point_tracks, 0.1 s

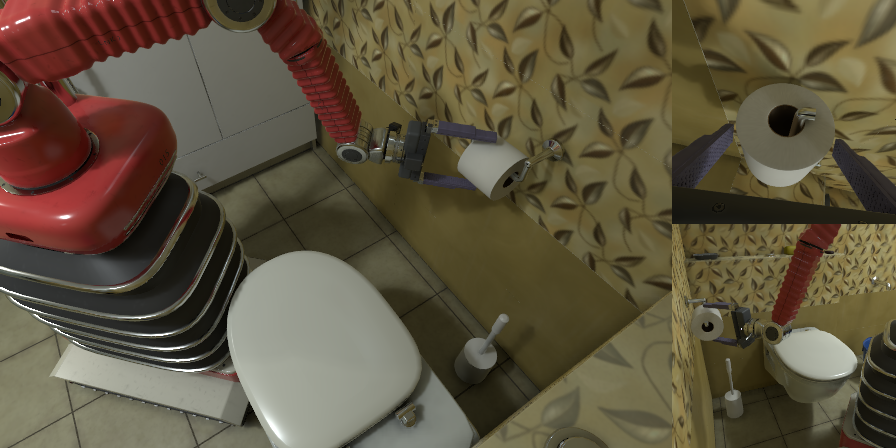R 309 -132 897, 98 18 -11, 3 -62 -78, 128. Camera 882, -4 -59 -80
0: (423.2, 152.1, 0.909)
1: (469.3, 185.2, 0.954)
2: (490.2, 134.2, 0.839)

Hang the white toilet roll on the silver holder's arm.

0: (403.2, 148.0, 0.916)
1: (449.9, 181.5, 0.960)
2: (468.0, 130.3, 0.845)
